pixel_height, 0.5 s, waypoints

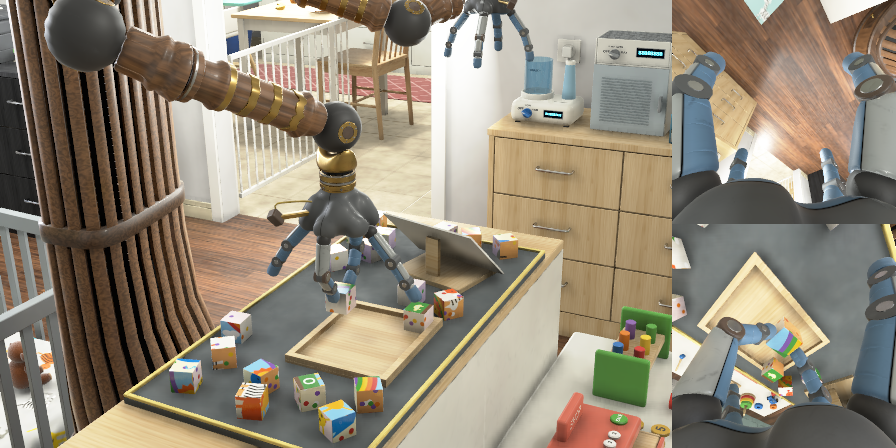R -17 690 1436, -1 100 1, 44 0 90, 37, tips 0 -29 179, 133 0 168, 0 28 179, -135 0 167. L 385 512 2455, 0 100 0, -39 0 -92, 195, tips 0 110 179, 110 0 179, 0 -110 179, -110 0 179. Base. Camera 801, -1 37 93, 100 4 0

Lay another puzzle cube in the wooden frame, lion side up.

R393277107500505499485t500503498i500500500m500495498r499500500 L487052289 B500500500
